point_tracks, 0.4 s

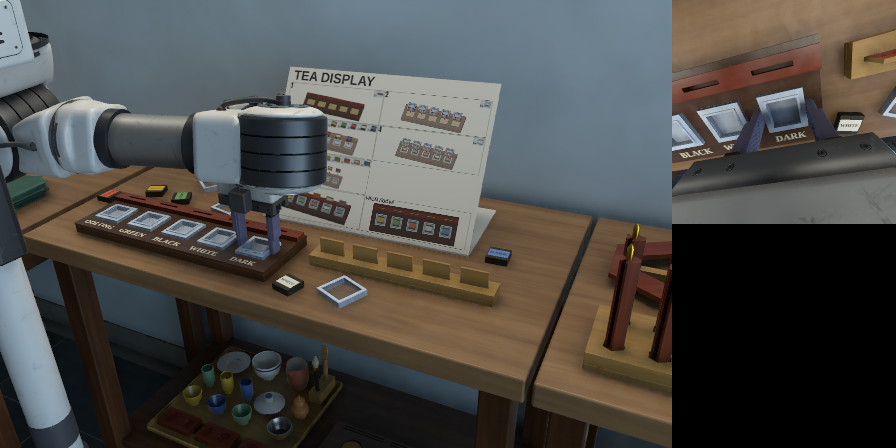R -136 32 1127, 4 89 46, 88 18 -44, 57. Base. Camera 1377, -4 -89 -46
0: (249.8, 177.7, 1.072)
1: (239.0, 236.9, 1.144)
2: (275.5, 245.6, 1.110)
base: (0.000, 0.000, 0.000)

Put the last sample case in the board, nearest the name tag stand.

0: (249.9, 178.2, 1.072)
1: (235.5, 236.5, 1.148)
2: (279.2, 246.9, 1.107)
